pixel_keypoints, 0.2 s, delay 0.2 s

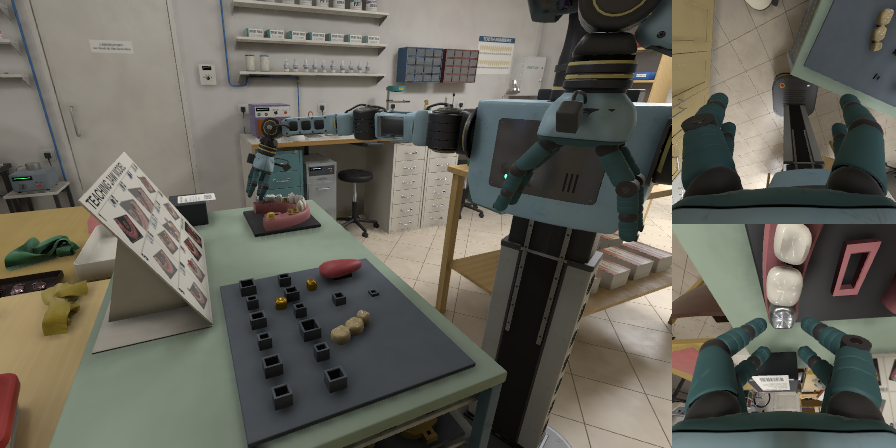R -272 -106 1158, -33 91 25, 32 35 -88, 34, tips 18 -25 131, 19 25 131, -19 24 131, -19 -25 131. L 275 -17 416, 0 93 37, -69 -27 67, 112, tips 19 66 131, 19 -66 131, -19 -66 131, -19 66 131. Base. Camera 418, 0 -93 -37

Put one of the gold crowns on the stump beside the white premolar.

R434393427422444425424450430t500501500i500500500m500500500r500500500 L752322500669460500793500500
